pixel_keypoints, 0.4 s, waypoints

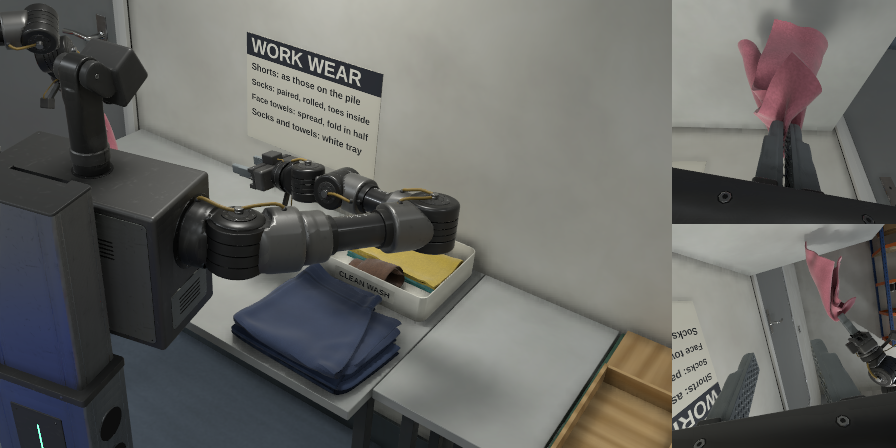R -202 -136 1793, -69 -23 69, -72 34 -61, 51. L -598 -271 1913, 11 51 85, -76 -51 41, 4. Base. Camera 1847, 5 -84 -54

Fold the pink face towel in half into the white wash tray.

R445425500 L261269487276316487280321489
